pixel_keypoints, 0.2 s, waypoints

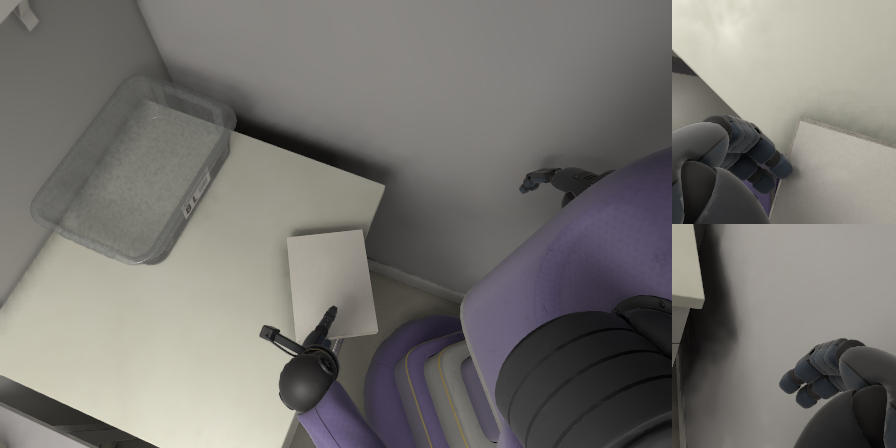R 370 -27 811, -7 50 86, -39 -81 44, 83, tips 17 -11 104, 26 92 107, 7 92 107. L -17 181 793, 33 -52 79, 23 -76 -60, 66, tips 17 1 105, 26 -81 107, 7 -81 107. Camera 1793, 2 -38 -92

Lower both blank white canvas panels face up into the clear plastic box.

R744413500 L482755501503640497496683498t500501500i500500500m500500500
